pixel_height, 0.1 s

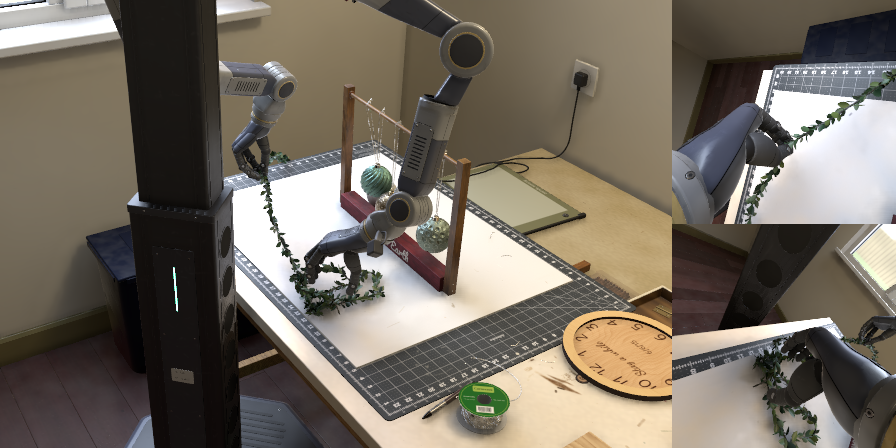R 18 956 1388, -12 99 5, -94 -13 32, 62, tips 15 8 125, 21 85 125, 4 86 125, -13 86 122, -27 88 110. L -149 912 1773, 30 95 -7, 93 -30 -20, 0, tips 15 -41 124, 22 -52 126, 6 -52 126, -12 -47 122, -28 -49 109. Camera 1088, 1 51 86, 100 -3 0

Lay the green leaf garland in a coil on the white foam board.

R331280137500501500499t500500500i500501500m500500500r500500500l500500500 Lt505461476i497524488m499512493r500500500
